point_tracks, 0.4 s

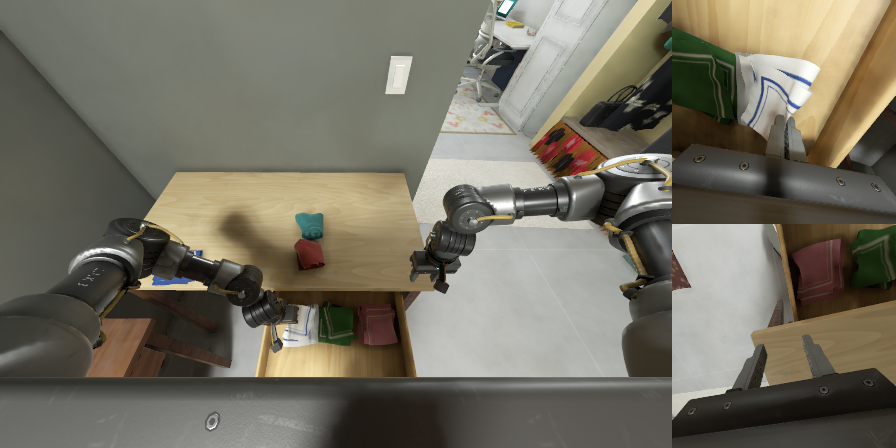R 258 159 665, 0 61 79, -100 0 0, 50. L -155 320 749, 17 50 85, -99 10 13, 2. Base. Head 0 52. Camera 1504, 0 -61 -79
0: (436.6, 256.6, 0.570)
1: (433.8, 276.5, 0.665)
2: (410.2, 276.6, 0.665)
10: (274.3, 313.0, 0.647)
11: (285.4, 318.9, 0.750)
12: (291.8, 318.6, 0.747)
base: (0.000, 0.000, 0.000)
head: (0.000, 0.909)

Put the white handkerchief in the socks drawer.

0: (436.6, 256.6, 0.570)
1: (433.8, 276.5, 0.665)
2: (410.2, 276.5, 0.665)
10: (270.6, 315.9, 0.662)
11: (281.3, 320.8, 0.766)
12: (287.0, 320.6, 0.764)
